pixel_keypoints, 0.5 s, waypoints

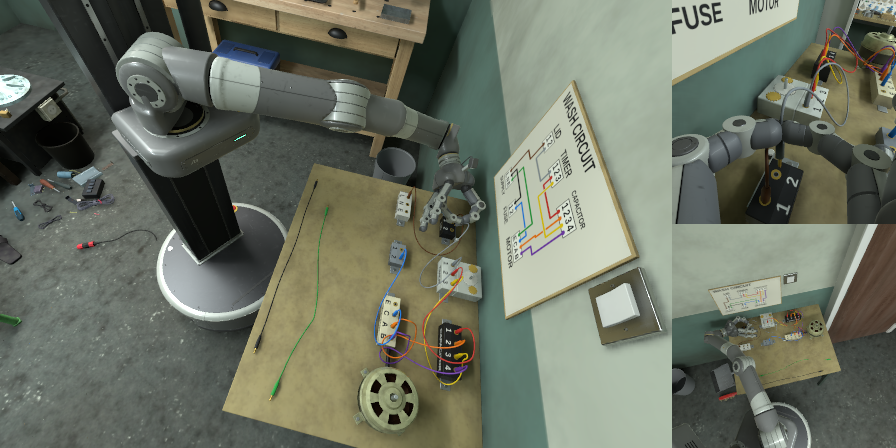R 351 -3 849, 8 95 -31, -98 1 -22, 0, tips 0 -13 158, 30 105 171, 0 6 160, -30 104 172. Base. Camera 760, 11 -53 -84

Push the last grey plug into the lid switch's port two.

R614448520626506522617506520t500506497i500490506m500491495r500491504 B500500500
